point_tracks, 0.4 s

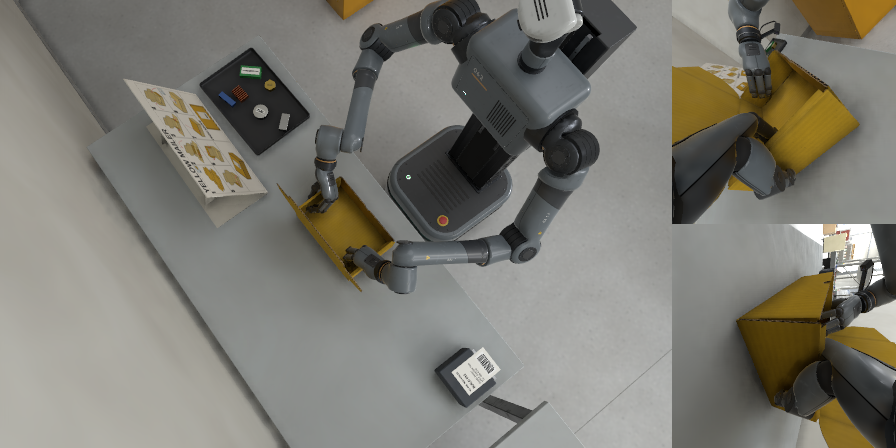R -71 -61 1532, -62 52 58, 58 81 -10, 3, tips 13 35 123, 24 54 123, 6 54 123, -13 54 120. L 80 124 1493, -18 35 92, 67 73 -15, 25, tips 16 -32 122, 25 -61 124, 6 -86 125, -15 -75 121. Base. Camera 1511, 0 -22 -97
0: (336.3, 180.7, 1.463)
1: (309.7, 200.1, 1.534)
2: (314.0, 206.1, 1.531)
3: (0.013, 0.035, 0.123)
4: (0.024, 0.054, 0.123)
5: (0.006, 0.054, 0.123)
6: (-0.013, 0.054, 0.120)
10: (371.7, 252.3, 1.383)
11: (366.8, 269.9, 1.489)
12: (356.6, 258.7, 1.496)
13: (0.016, -0.032, 0.122)
14: (0.025, -0.061, 0.124)
15: (0.006, -0.086, 0.125)
16: (-0.015, -0.075, 0.121)
base: (0.000, 0.000, 0.000)

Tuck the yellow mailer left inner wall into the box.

0: (336.2, 180.9, 1.472)
1: (310.0, 201.2, 1.541)
2: (313.8, 206.4, 1.539)
3: (0.020, 0.071, 0.105)
4: (0.023, 0.036, 0.114)
5: (0.006, 0.046, 0.119)
6: (-0.013, 0.049, 0.118)
10: (370.6, 251.7, 1.386)
11: (363.2, 266.3, 1.495)
12: (358.5, 261.1, 1.498)
13: (0.021, -0.068, 0.106)
14: (0.023, -0.037, 0.116)
15: (0.006, -0.080, 0.124)
16: (-0.015, -0.071, 0.121)
